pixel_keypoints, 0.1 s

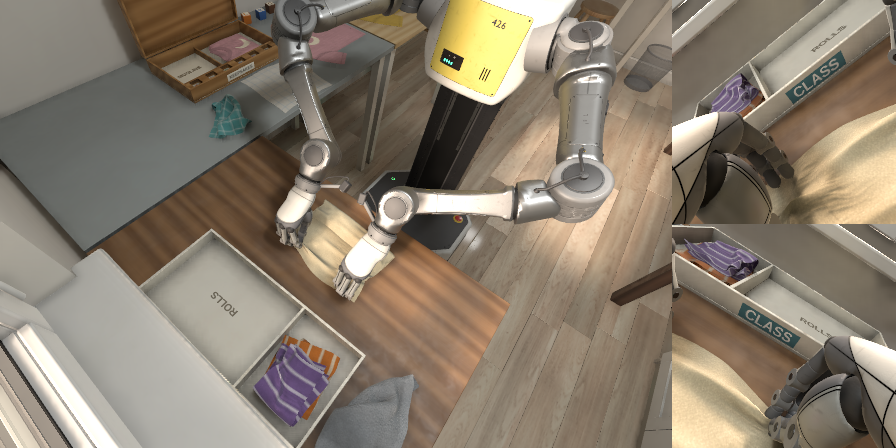R -98 42 878, -1 64 77, -63 59 -50, 0, tips 18 48 132, 26 59 136, 7 58 135, -11 53 131. L 38 134 827, -7 57 82, 64 -61 47, 50, tips 13 -17 134, 25 -83 136, 7 -83 136, -11 -84 131. Base. Camera 774, 6 -56 -83

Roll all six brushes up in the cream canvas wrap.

R458476500t502519491i496485494m500494498r500500500 L521543503520569498508589508t501484498i499510498m500504499r500506500 B500500500
